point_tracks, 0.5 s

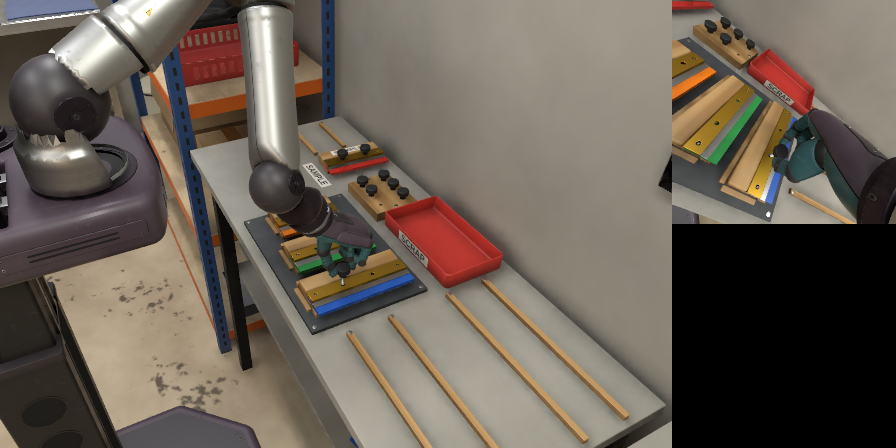R 12 72 936, 0 79 61, 89 -28 36, 11, tips 15 29 124, 16 64 125, 6 45 63, -10 42 56, -22 41 51. Base. Camera 1552, 0 -79 -61
0: (342.9, 208.4, 0.863)
1: (334.1, 268.2, 0.930)
2: (350.0, 262.8, 0.941)
3: (0.015, 0.029, 0.124)
4: (0.016, 0.064, 0.125)
5: (0.006, 0.045, 0.063)
6: (-0.010, 0.042, 0.056)
7: (-0.022, 0.041, 0.051)
base: (0.000, 0.000, 0.000)

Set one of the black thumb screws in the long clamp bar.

0: (342.9, 215.7, 0.872)
1: (337.0, 273.4, 0.941)
2: (347.3, 269.8, 0.948)
3: (0.016, 0.041, 0.121)
4: (0.017, 0.052, 0.122)
7: (-0.021, 0.041, 0.051)
